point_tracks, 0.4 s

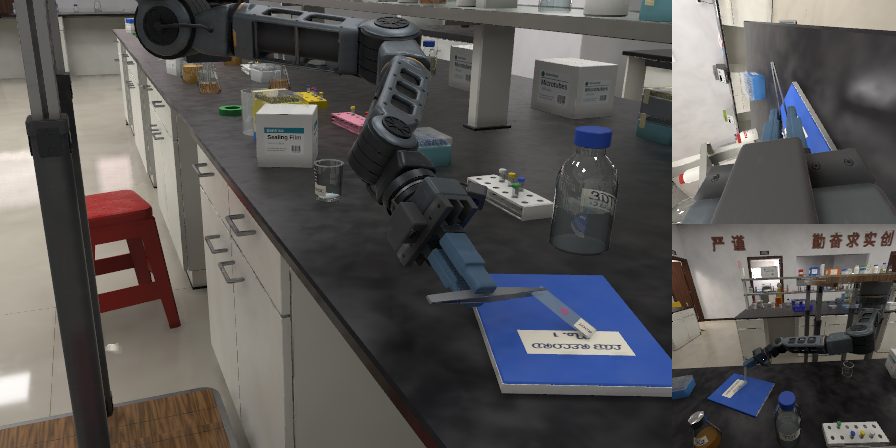R 145 68 700, 39 71 -59, -42 70 57, 11. Camera 375, 0 -94 -34
0: (420.3, 208.0, 0.771)
1: (481.7, 278.1, 0.691)
2: (465.5, 297.6, 0.709)

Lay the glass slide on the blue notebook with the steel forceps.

0: (419.7, 223.1, 0.777)
1: (480.6, 294.2, 0.697)
2: (464.6, 313.1, 0.715)
